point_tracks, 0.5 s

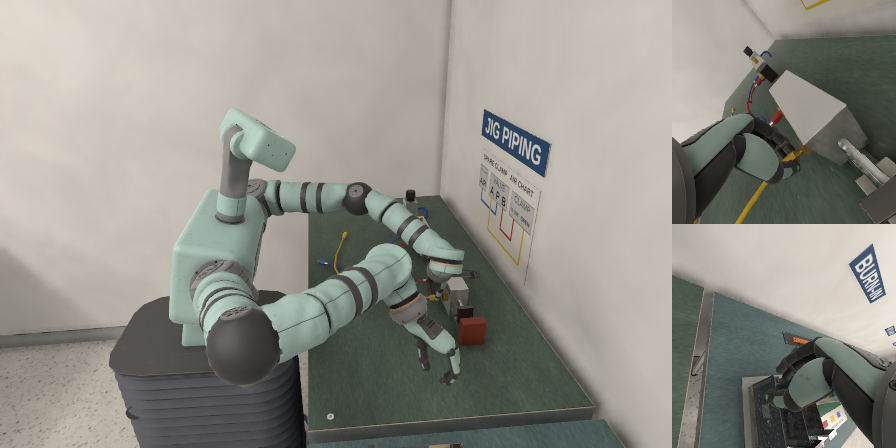R 176 257 741, 5 89 44, 75 26 -61, 25, tips 13 20 105, 17 58 105, 3 58 105. L 281 202 1193, 5 90 44, 9 43 -90, 10, tips 13 -27 104, 18 -49 105, 3 -50 105. Base. Camera 781, -5 -90 -44
0: (439.7, 315.0, 0.688)
1: (424.2, 363.6, 0.755)
2: (447.0, 375.8, 0.727)
3: (0.013, 0.020, 0.105)
4: (0.017, 0.058, 0.105)
5: (0.003, 0.058, 0.105)
10: (437.1, 257.8, 1.140)
11: (436.2, 297.5, 1.179)
12: (433.0, 291.4, 1.206)
13: (0.013, -0.027, 0.104)
14: (0.018, -0.049, 0.105)
15: (0.003, -0.050, 0.105)
base: (0.000, 0.000, 0.000)

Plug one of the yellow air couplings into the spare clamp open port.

0: (440.3, 315.1, 0.688)
1: (424.8, 363.9, 0.755)
2: (447.4, 375.9, 0.727)
3: (0.012, 0.021, 0.104)
4: (0.018, 0.058, 0.105)
5: (0.004, 0.058, 0.106)
10: (434.9, 257.9, 1.139)
11: (433.5, 296.6, 1.183)
12: (431.4, 292.4, 1.201)
13: (0.016, -0.041, 0.099)
14: (0.017, -0.041, 0.102)
15: (0.003, -0.046, 0.103)
